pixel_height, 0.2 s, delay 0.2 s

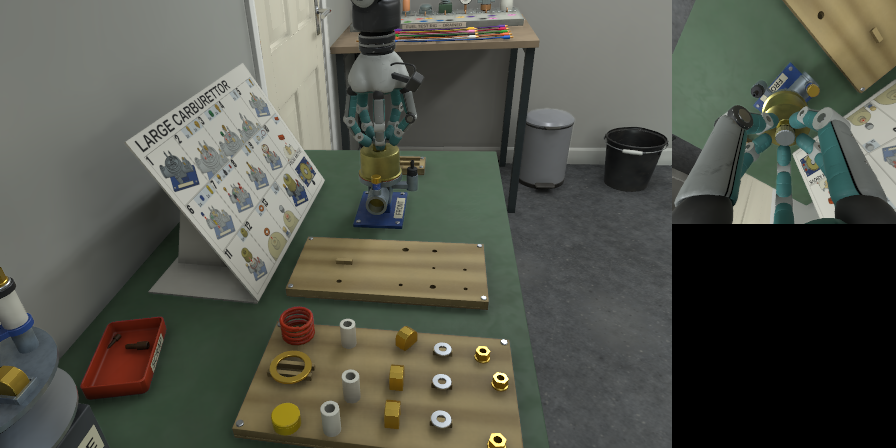R 54 340 862, 0 100 0, -92 0 38, 32, tips 0 -25 146, 23 -8 146, 14 19 146, -14 19 146, -23 -7 146. Base. Camera 492, -4 51 86, 100 7 0

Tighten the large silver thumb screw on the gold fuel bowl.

R379136152500499500493t500504500i496502500m497497500r502497500l504501500 B500500500
